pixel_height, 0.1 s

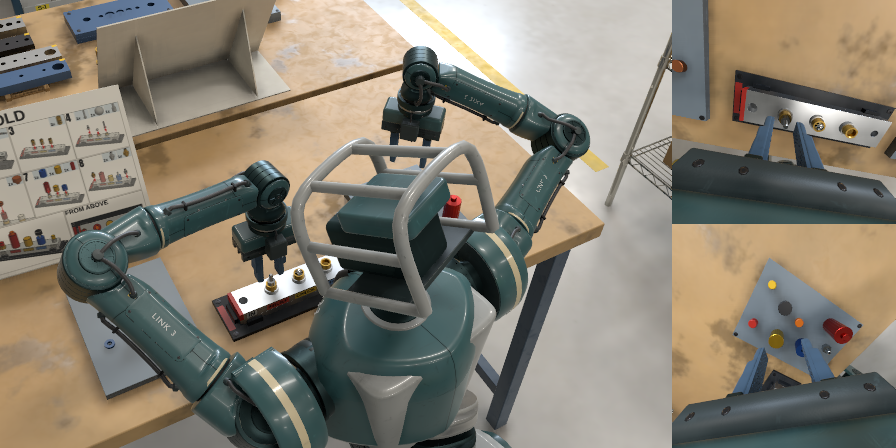R 174 993 1154, 0 100 0, 96 0 -28, 48. L -85 1047 902, 0 100 1, 88 0 48, 28. Base. Camera 1138, 2 72 70, 100 -3 0

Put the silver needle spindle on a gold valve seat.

R407157146 L249263114500500500498 B500500500
